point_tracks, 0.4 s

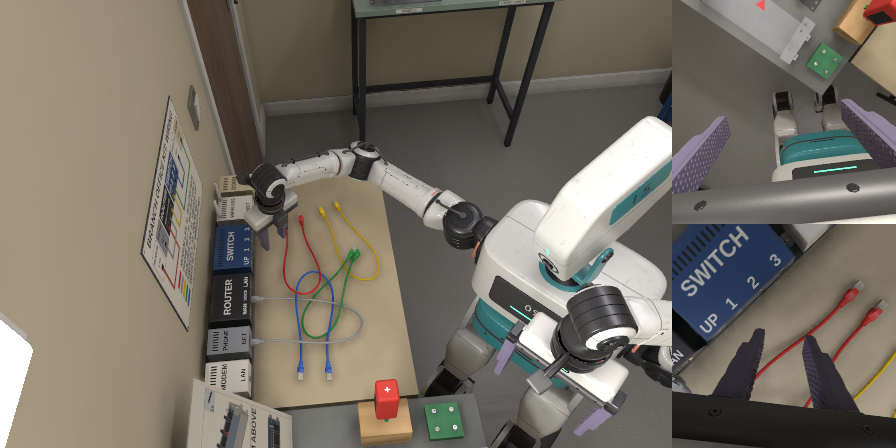R -163 39 1356, -6 52 85, 72 -57 40, 44. L 318 266 810, 4 61 79, -73 -53 44, 128. Base. Camera 2075, -4 -61 -79
0: (270.5, 213.4, 1.253)
1: (262.9, 245.2, 1.343)
2: (281.8, 231.0, 1.369)
10: (563.4, 363.4, 0.714)
11: (498.4, 363.1, 0.842)
12: (584.2, 427.2, 0.777)
base: (0.000, 0.000, 0.000)

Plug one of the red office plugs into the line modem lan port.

0: (275.9, 185.9, 1.310)
1: (269.1, 212.7, 1.411)
2: (292.4, 208.1, 1.417)
10: (563.5, 363.4, 0.715)
11: (498.5, 363.1, 0.842)
12: (584.3, 427.2, 0.777)
